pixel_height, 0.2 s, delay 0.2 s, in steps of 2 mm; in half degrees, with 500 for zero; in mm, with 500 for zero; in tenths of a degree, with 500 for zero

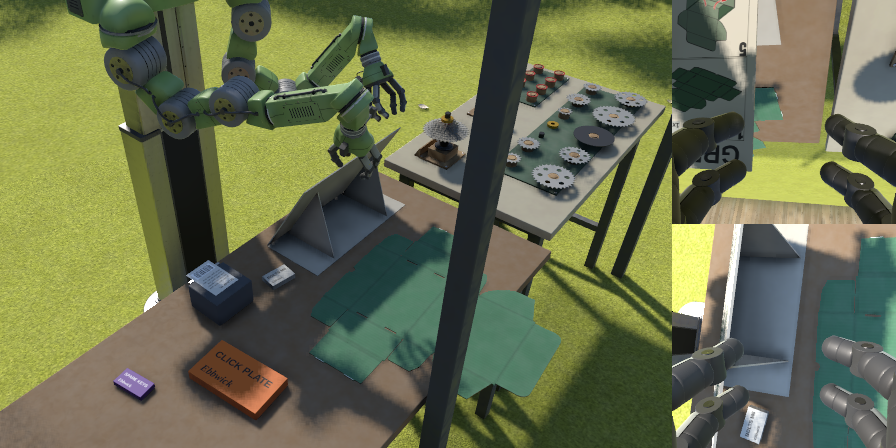R 58 891 1339, 7 91 41, 84 17 -51, 51, tips 18 -34 147, 18 33 147, -18 33 147, -18 -33 147. L 171 949 1704, 36 81 -47, 72 7 69, 53, tips 18 34 147, 18 -34 146, -18 -34 146, -18 34 146. Base. Camera 2002, 1 63 78, 100 -1 0

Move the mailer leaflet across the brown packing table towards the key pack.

R359152543539524516499t500500500i500500500m500500500r500500500 L389111526500500500501i500500500m500500500r500500500 B500500500
